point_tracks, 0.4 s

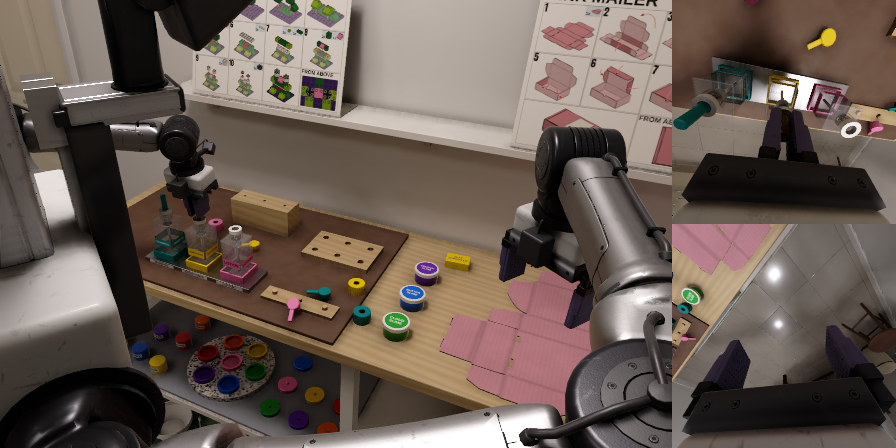R 257 82 660, -1 86 51, 50 44 -74, 94. L -300 -34 1166, 5 79 62, 91 22 -36, 11. Base. Camera 728, 1 -86 -51
0: (565.6, 203.8, 0.599)
1: (509.2, 266.2, 0.702)
2: (582.5, 315.7, 0.617)
10: (184.9, 160.2, 1.092)
11: (203.2, 208.9, 1.160)
12: (191.7, 206.0, 1.171)
base: (0.000, 0.000, 0.000)

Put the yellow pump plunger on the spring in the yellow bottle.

0: (565.7, 203.4, 0.599)
1: (509.3, 265.9, 0.702)
2: (582.7, 315.4, 0.617)
10: (184.6, 157.6, 1.088)
11: (200.8, 206.1, 1.159)
12: (193.3, 204.2, 1.166)
